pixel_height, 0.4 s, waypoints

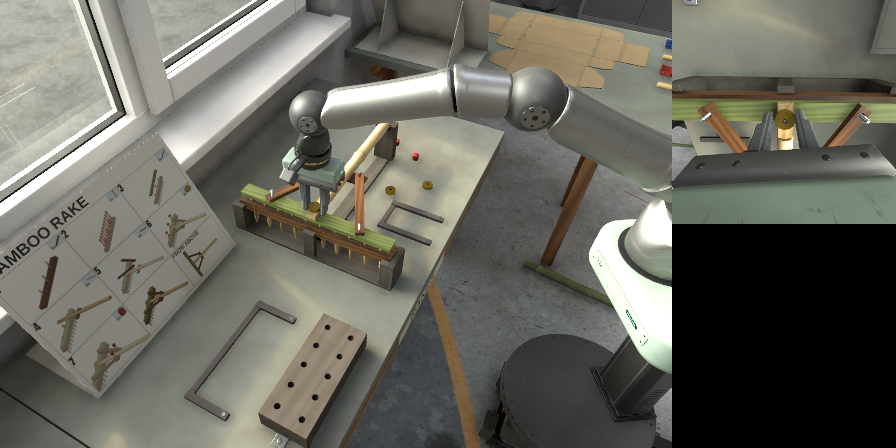R -43 744 770, 0 100 0, -92 0 38, 28. Camera 878, 0 72 69, 100 0 0

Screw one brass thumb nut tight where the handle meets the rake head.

R314200134500500500499
